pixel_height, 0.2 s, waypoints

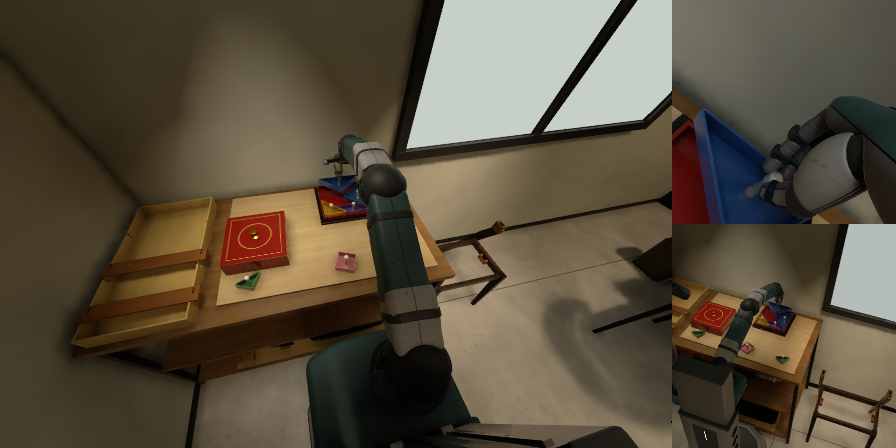R 15 613 826, -1 100 0, -14 0 99, 7, tips 15 33 124, 24 54 125, 7 56 126. Base. Camera 731, 0 75 66, 100 0 0

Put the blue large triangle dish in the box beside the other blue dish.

R339175114502502501493t500508498i500498499m499494497
